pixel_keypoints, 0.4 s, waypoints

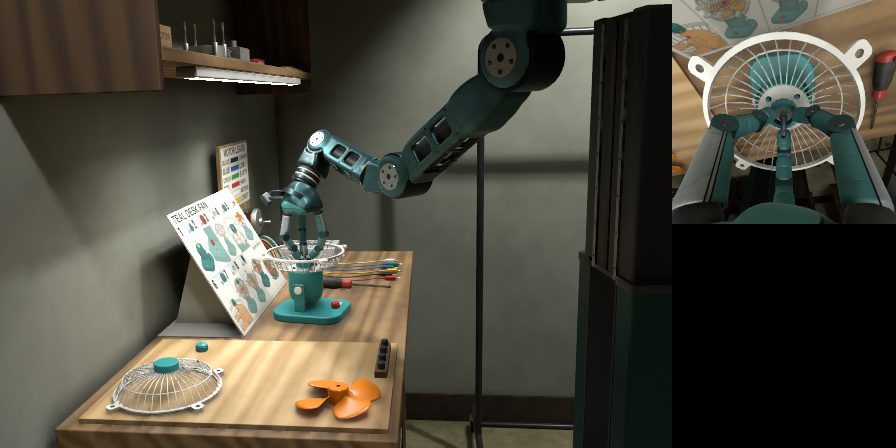R -72 62 1517, 4 98 19, 80 -15 58, 23, tips 0 -20 153, 17 10 153, -17 10 153. Base. Camera 495, -3 -98 -19

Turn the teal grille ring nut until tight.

R465467501463549495473541507t500501499i500500500m499501500
